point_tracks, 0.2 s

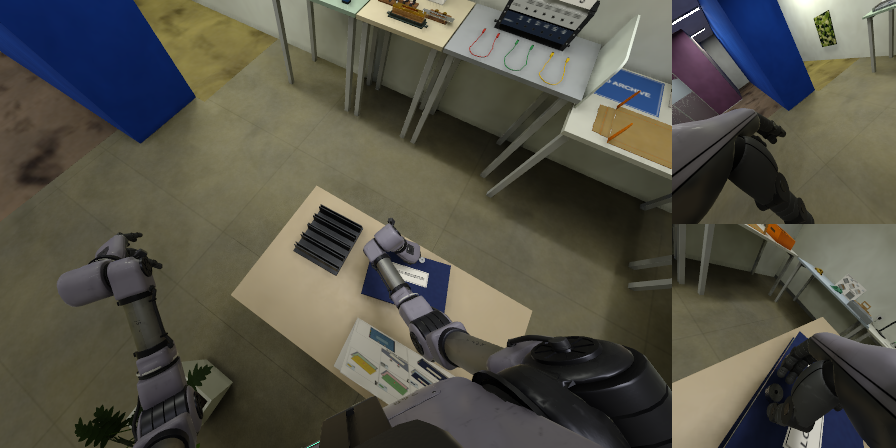R 281 120 942, -1 37 93, 98 18 -6, 36, tips 15 21 124, 23 73 125, 5 72 125, -11 41 61, -27 39 54. L -555 80 671, 0 22 98, 70 70 -16, 96, tips 15 12 123, 26 -105 124, 5 -106 125, -16 -106 122, -40 -102 103. Base. Camera 1766, 0 -36 -93
0: (412.5, 244.0, 0.831)
1: (396.3, 251.0, 0.944)
2: (410.0, 253.5, 0.941)
3: (0.015, 0.021, 0.124)
4: (0.023, 0.073, 0.125)
5: (0.005, 0.072, 0.125)
6: (-0.011, 0.041, 0.061)
7: (-0.027, 0.039, 0.054)
10: (105.0, 245.3, 0.554)
11: (156.8, 264.6, 0.662)
12: (134.2, 236.4, 0.680)
13: (0.015, 0.012, 0.123)
14: (0.026, -0.105, 0.124)
15: (0.005, -0.106, 0.125)
16: (-0.016, -0.106, 0.122)
17: (-0.040, -0.102, 0.103)
base: (0.000, 0.000, 0.000)

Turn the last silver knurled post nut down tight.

0: (412.3, 244.2, 0.831)
1: (396.6, 254.2, 0.940)
2: (409.7, 250.2, 0.945)
4: (0.023, 0.074, 0.125)
5: (0.005, 0.073, 0.125)
6: (-0.012, 0.040, 0.064)
7: (-0.027, 0.038, 0.058)
10: (105.2, 245.3, 0.554)
11: (157.0, 264.6, 0.662)
12: (134.3, 236.4, 0.680)
